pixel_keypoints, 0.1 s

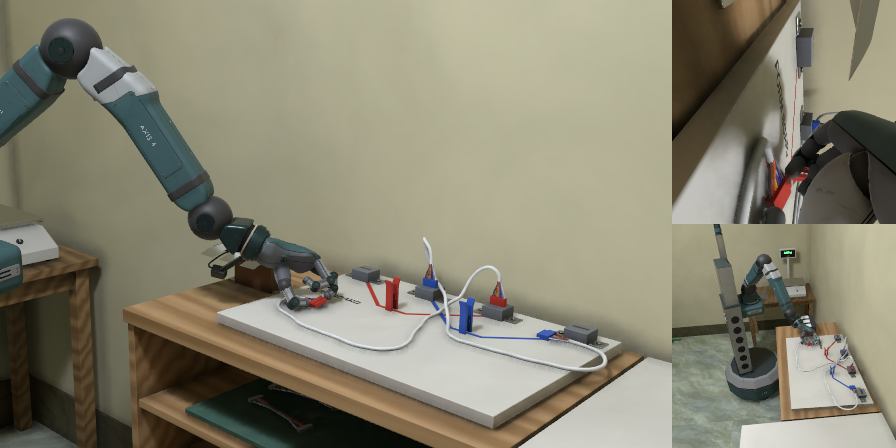R -27 136 1464, 48 80 -36, 80 -24 54, 19, tips 17 23 107, 17 70 108, 6 44 74. Base. Camera 505, 2 -97 -24

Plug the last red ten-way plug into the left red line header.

R449538501475625501491615499t501505500i501495500m500500500 B500500500
